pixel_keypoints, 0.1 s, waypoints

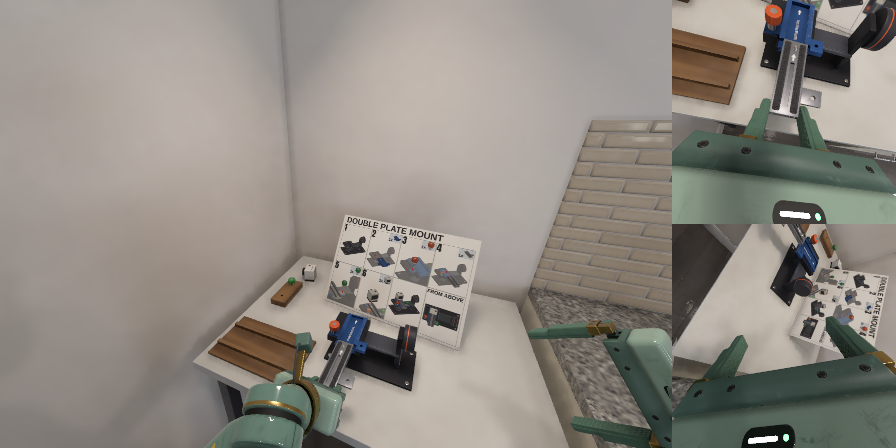R 326 222 359, -48 39 78, -28 -92 29, 110. L -21 318 482, 27 39 88, 92 16 -35, 38. Base. Head 15 23. Camera 573, 0 -92 -39

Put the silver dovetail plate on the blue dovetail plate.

R853742500748803501699657500 L466756526500743524480730515 B500500500
